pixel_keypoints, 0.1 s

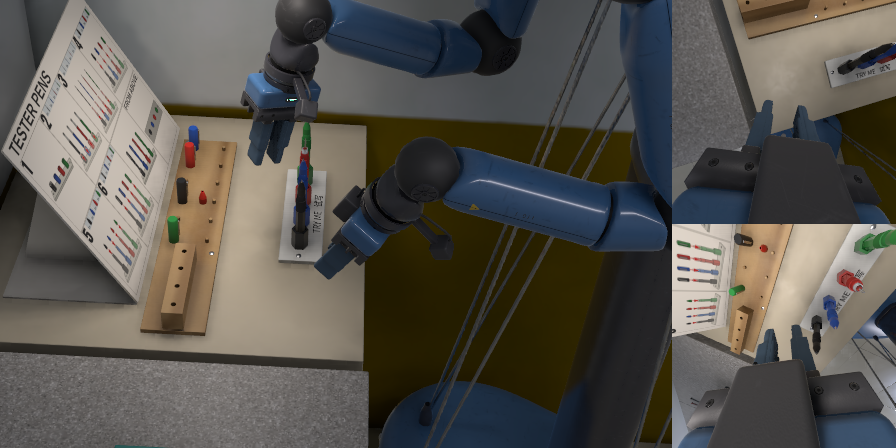R -101 -103 1507, -26 77 58, 83 -12 54, 21. L -3 45 1377, -48 48 73, 46 -57 68, 30. Base. Camera 1943, 5 -75 -66

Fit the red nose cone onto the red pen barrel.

R443290518402394509421389515 L544482500 B500500500
